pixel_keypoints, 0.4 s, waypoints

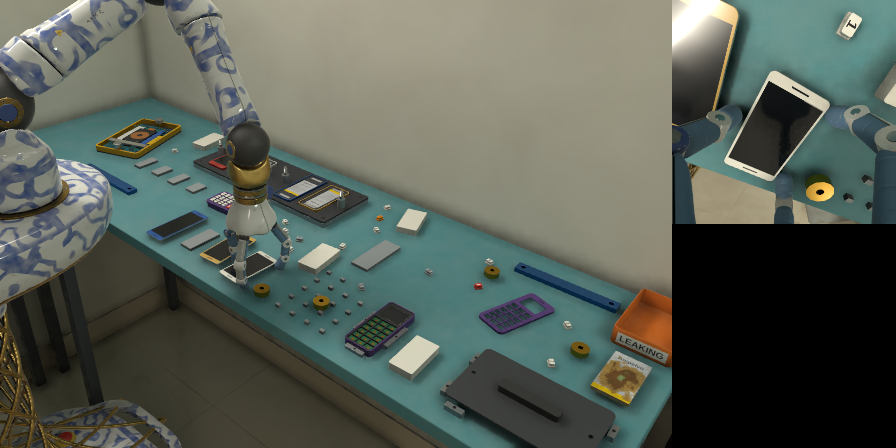R -157 81 1229, -3 86 51, 73 37 -58, 83, tips 0 -50 147, 42 25 146, -43 25 146. Base. Camera 1516, 2 -86 -51

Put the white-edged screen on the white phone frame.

R415480500402548497433577503t500508500i495497500m505496500 B500500500
